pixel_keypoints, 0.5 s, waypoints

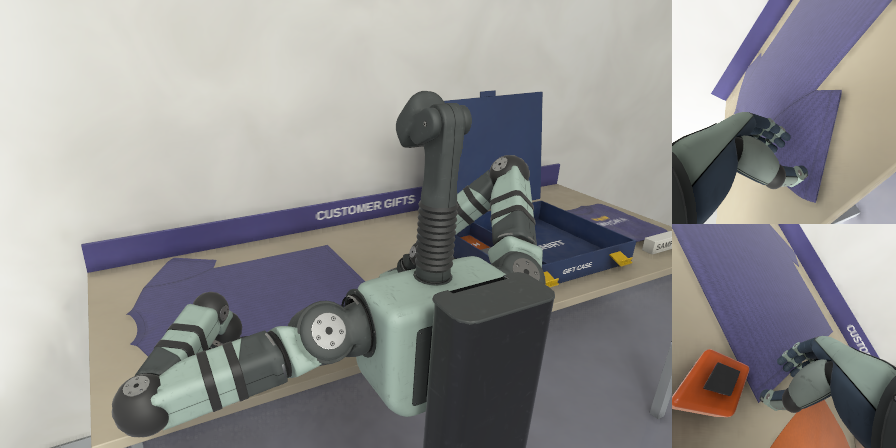R 149 216 1442, -1 92 39, -70 -28 66, 40, tips 13 13 104, 18 66 106, 3 65 105, -10 66 102. L -250 333 1169, 1 92 40, 42 36 -84, 40, tips 12 -13 104, 18 -66 105, 4 -66 105, -10 -67 102. Base. Camera 813, -1 -92 -40

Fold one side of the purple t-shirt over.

R551568510558630508540616512t500499501i500500500m500500500r500500500 L387665509395742507388716511t500501500i500500500m500500500r500501500 B500500500
